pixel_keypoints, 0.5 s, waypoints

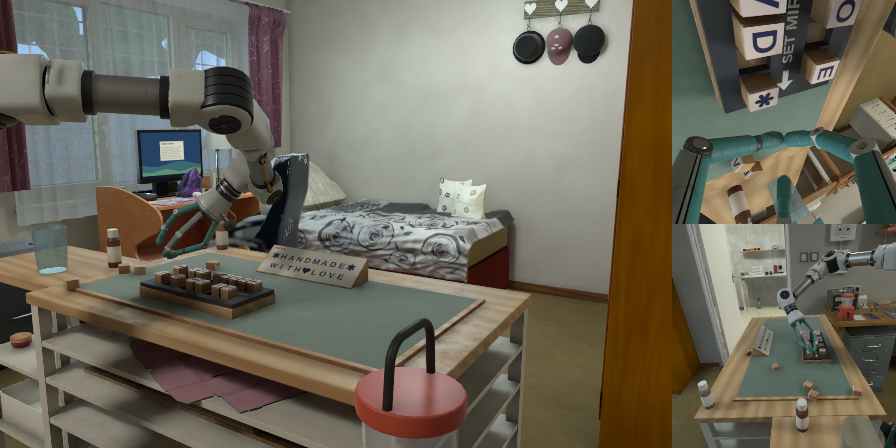R -414 71 1375, -70 70 11, -66 -59 -47, 25, tips 0 -7 199, 5 3 199, -38 22 199. Base. Camera 398, 0 -99 -17

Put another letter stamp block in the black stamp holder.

R340501580312556554303542576t500500501i499500500m500500500 B500500500
